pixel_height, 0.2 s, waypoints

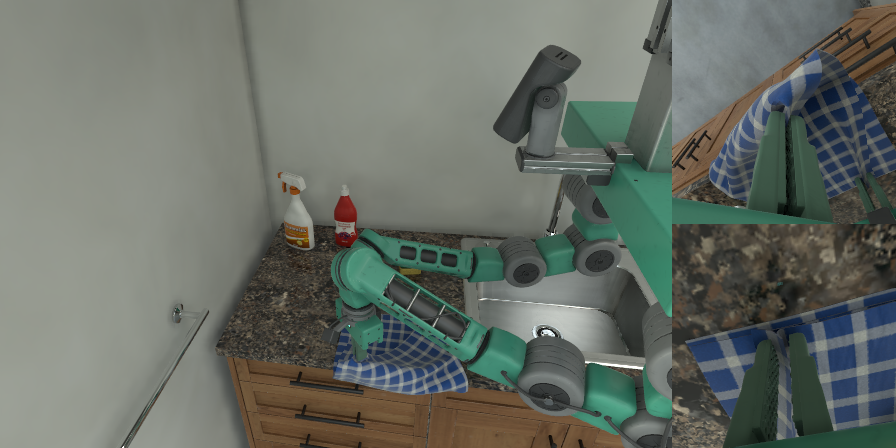R 55 909 925, 0 100 1, 98 0 -20, 11. L 15 777 671, 0 100 0, -48 0 88, 2. Base. Camera 912, -3 54 84, 100 5 0

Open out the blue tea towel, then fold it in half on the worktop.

R373318001499499500489 L359356136500500500498 B500500500
